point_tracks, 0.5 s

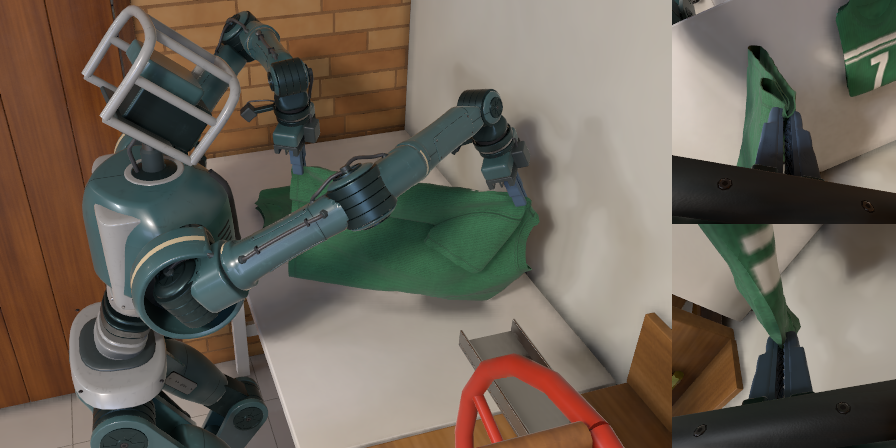R 337 -49 1418, 45 71 54, 28 -69 67, 3. L -72 -114 1522, 6 71 71, 29 -69 67, 4. Base. Camera 1863, -1 -83 -56
0: (496.3, 146.5, 1.353)
1: (517.8, 200.6, 1.411)
2: (519.4, 192.1, 1.426)
10: (292.5, 116.2, 1.437)
11: (300.2, 161.3, 1.530)
12: (296.3, 169.1, 1.514)
base: (0.000, 0.000, 0.000)

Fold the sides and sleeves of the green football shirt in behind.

0: (494.3, 139.2, 1.289)
1: (519.7, 197.2, 1.340)
2: (526.0, 187.4, 1.352)
10: (312.5, 82.3, 1.464)
11: (328.5, 124.8, 1.559)
12: (321.4, 132.9, 1.547)
